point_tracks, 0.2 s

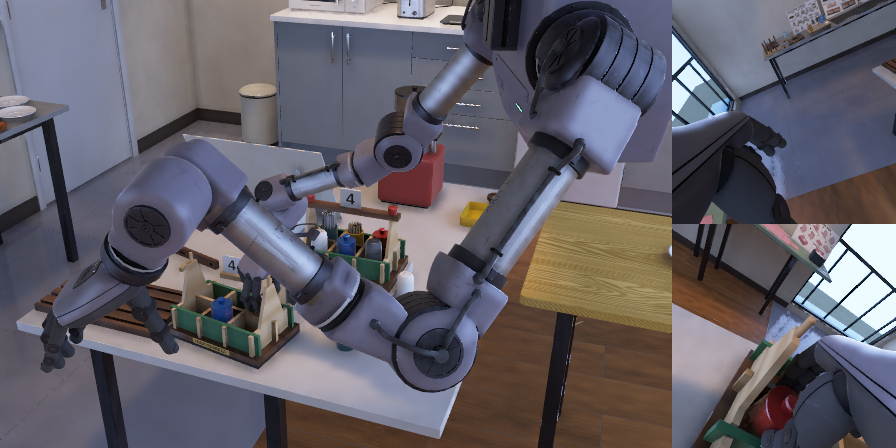R -155 170 1635, 1 90 45, -60 36 -72, 40, tips 15 18 124, 23 73 125, 5 74 126, -12 43 55, -28 40 51. L -243 133 837, 10 81 58, 98 1 -18, 96, tips 15 12 123, 26 -105 124, 5 -106 125, -16 -106 122, -40 -102 103. Base. Camera 966, -1 -90 -44
0: (261.1, 252.7, 1.581)
1: (272.9, 295.0, 1.656)
2: (254.8, 306.9, 1.613)
3: (0.015, 0.018, 0.124)
4: (0.023, 0.073, 0.125)
5: (0.005, 0.074, 0.126)
6: (-0.012, 0.043, 0.055)
7: (-0.028, 0.040, 0.051)
10: (87.1, 257.7, 0.767)
11: (167.0, 343.6, 0.826)
12: (70.4, 340.1, 0.847)
13: (0.015, 0.012, 0.123)
14: (0.026, -0.105, 0.124)
15: (0.005, -0.106, 0.125)
16: (-0.016, -0.106, 0.122)
17: (-0.040, -0.102, 0.103)
base: (0.000, 0.000, 0.000)

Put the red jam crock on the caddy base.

0: (261.6, 253.2, 1.582)
1: (273.6, 295.3, 1.657)
2: (255.2, 307.4, 1.613)
5: (0.005, 0.074, 0.125)
6: (-0.012, 0.042, 0.056)
7: (-0.027, 0.039, 0.051)
10: (87.1, 257.7, 0.767)
11: (167.0, 343.6, 0.826)
12: (70.3, 340.0, 0.847)
